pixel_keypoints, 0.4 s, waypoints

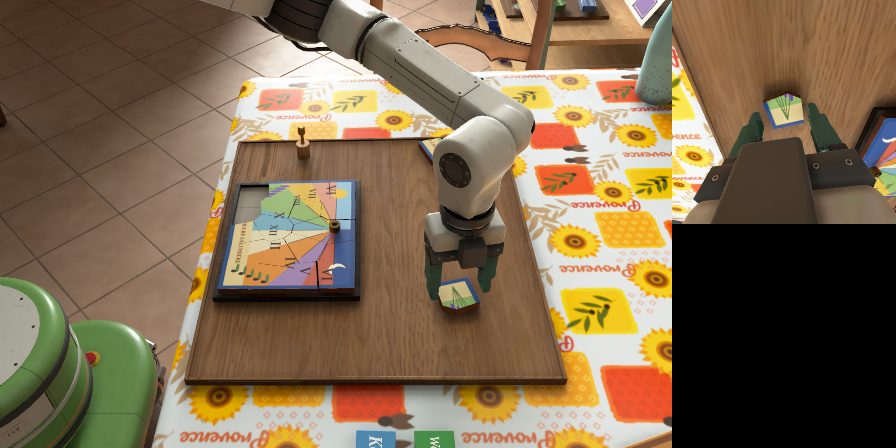R 173 85 955, 5 74 67, -99 14 -8, 64. Base. Camera 759, -4 -74 -68

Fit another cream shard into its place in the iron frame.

R626506511648591510591604510 B500500500
